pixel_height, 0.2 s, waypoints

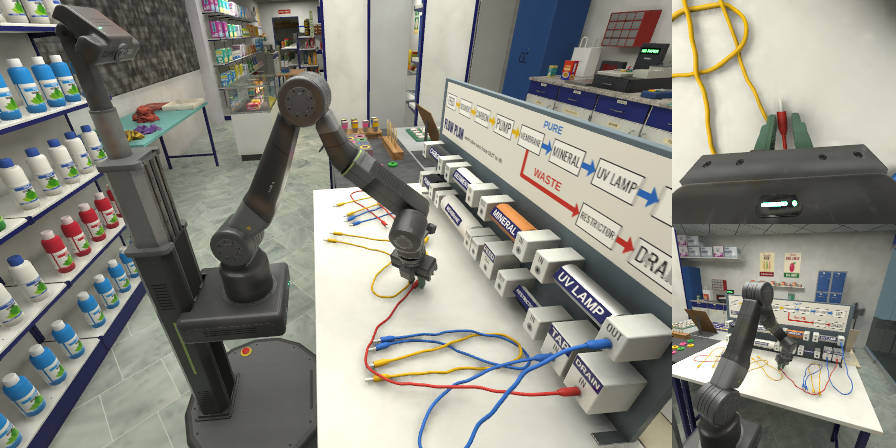R 201 616 711, 23 93 28, 76 1 -65, 22. Base. Camera 635, -2 51 86, 100 5 0

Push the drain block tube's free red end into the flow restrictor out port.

R416281017499500500506 B500500500
